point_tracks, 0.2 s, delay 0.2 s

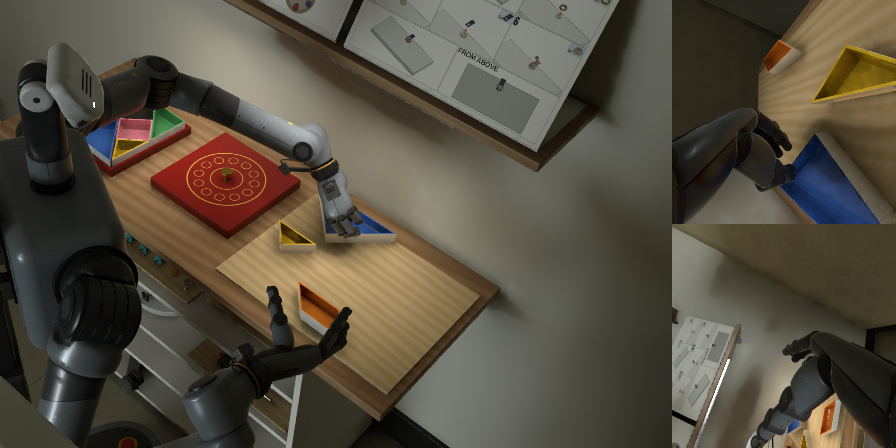R -43 127 1293, 13 -77 62, 91 35 24, 96, tips 17 -13 122, 29 106 123, 6 107 125, -18 107 121. L 30 1 1917, 43 49 76, -17 -78 60, 20, tips 17 -29 123, 25 -65 125, 6 -65 124, -13 -40 67. Base. Camera 1399, 12 -71 -69
0: (295.0, 374.2, 1.218)
1: (272.4, 293.1, 1.279)
2: (341.2, 317.3, 1.307)
3: (0.017, -0.013, 0.122)
4: (0.029, 0.106, 0.123)
5: (0.006, 0.107, 0.125)
6: (-0.018, 0.107, 0.121)
10: (325.0, 196.6, 1.826)
11: (346.7, 216.7, 1.929)
12: (349.9, 230.3, 1.905)
13: (0.017, -0.029, 0.123)
14: (0.025, -0.065, 0.125)
15: (0.006, -0.065, 0.124)
16: (-0.013, -0.040, 0.067)
base: (0.000, 0.000, 0.000)

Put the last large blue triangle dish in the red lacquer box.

0: (294.9, 374.1, 1.218)
1: (272.3, 293.1, 1.278)
2: (341.1, 317.2, 1.307)
10: (327.4, 200.3, 1.835)
11: (348.7, 220.3, 1.938)
12: (351.7, 233.8, 1.914)
13: (0.016, -0.028, 0.123)
15: (0.006, -0.064, 0.124)
